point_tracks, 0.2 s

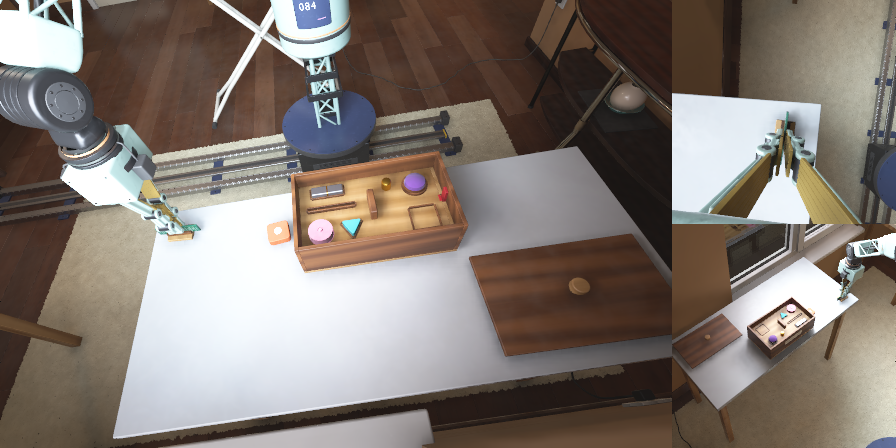R -376 1 734, 11 52 84, -6 -84 53, 3. Camera 1363, -10 -53 -84
0: (139.7, 192.0, 0.633)
1: (171.1, 227.8, 0.728)
2: (173.2, 219.4, 0.740)

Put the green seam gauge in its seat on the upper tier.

0: (136.4, 186.2, 0.617)
1: (169.0, 223.0, 0.713)
2: (170.9, 215.5, 0.724)
